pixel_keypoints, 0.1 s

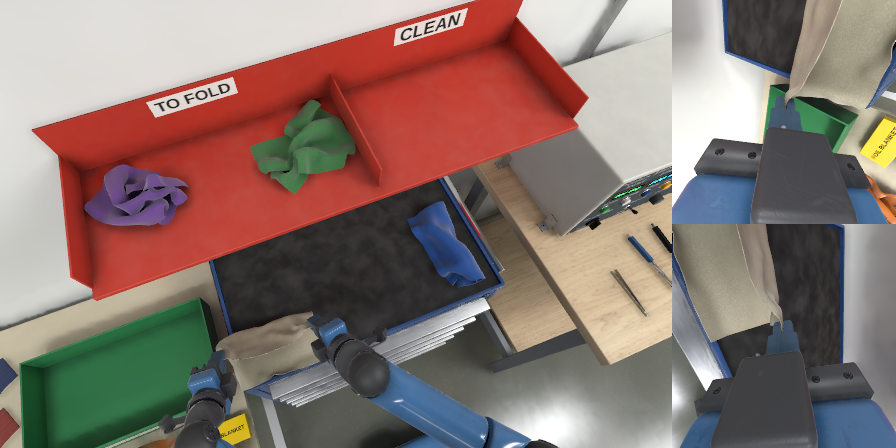R -47 221 901, -47 -19 86, -27 -90 -35, 2. L -253 290 870, -12 -33 94, 27 90 35, 2. Base. Camera 991, -2 -44 -90

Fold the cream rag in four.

R507697507482662504480654507 L377775507387715504385708507 B500500500
